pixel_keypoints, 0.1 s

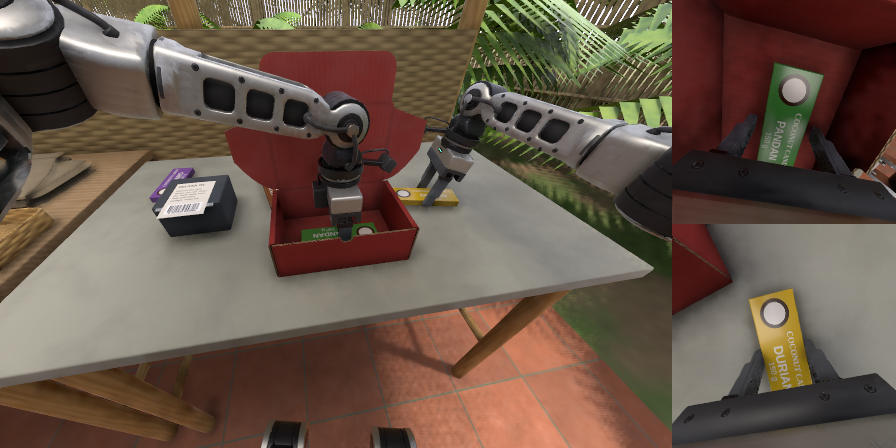R 219 -75 549, -25 72 65, 5 -66 75, 54. L 8 19 436, 0 76 65, 16 65 -75, 73. Base. Head 3 41. Camera 1105, 0 -75 -66

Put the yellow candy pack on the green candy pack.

R628363437600449451592427442 L503394420507513430498466441
